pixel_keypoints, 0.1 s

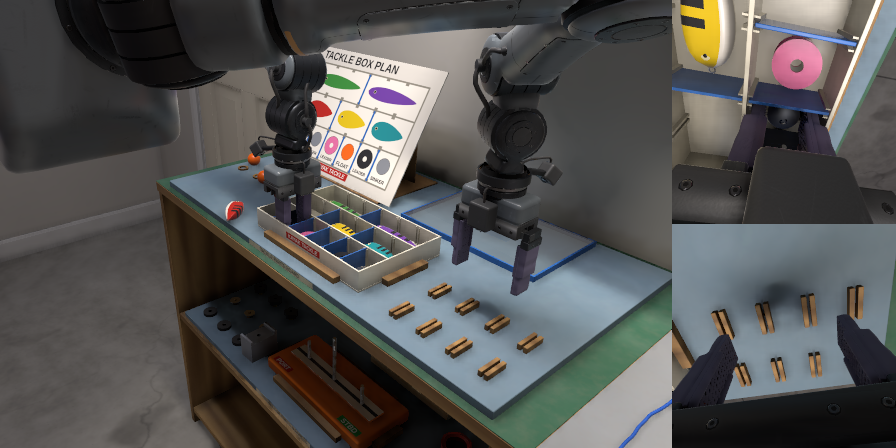R 219 64 796, -1 89 45, 63 35 -69, 93. L -79 2 1047, -1 89 45, -78 27 -57, 32. Base. Camera 510, 1 -89 -45

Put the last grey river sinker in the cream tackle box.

R663451500 L456410500444507497471493503 B500500500
